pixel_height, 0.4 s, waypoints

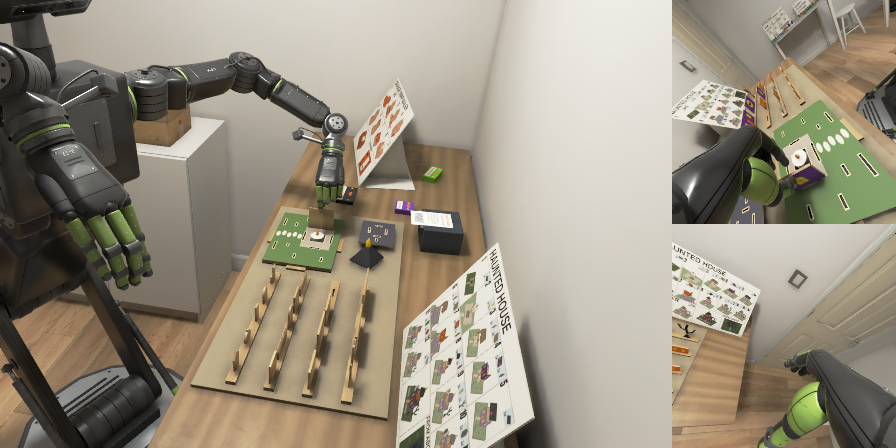R -252 378 529, 0 100 0, 83 0 -56, 96, tips 15 -12 123, 21 106 124, 4 106 125, -13 107 122, -28 104 102. L 8 708 1265, -1 100 -8, 8 8 99, 7, tips 15 -31 124, 15 -63 125, 6 -43 74, -10 -40 66, -22 -39 60. Base. Camera 806, 3 52 86, 100 -7 0

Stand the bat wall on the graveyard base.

R108251428500500500500 L326201142501475502501t500501500i500500500m500500500r500500500l500500499 B500500500
